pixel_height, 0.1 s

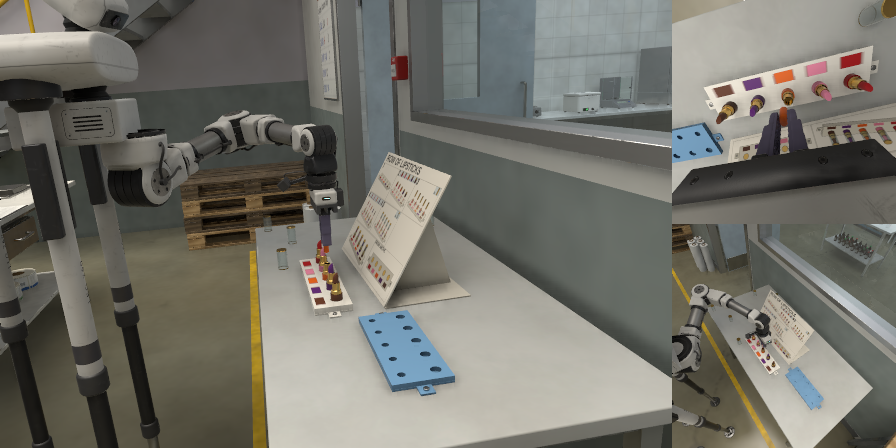R -46 343 1148, 0 100 0, -17 0 99, 11. Base. Camera 459, -2 26 97, 100 7 0

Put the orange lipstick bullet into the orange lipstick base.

R325244099500500500498 B500500500
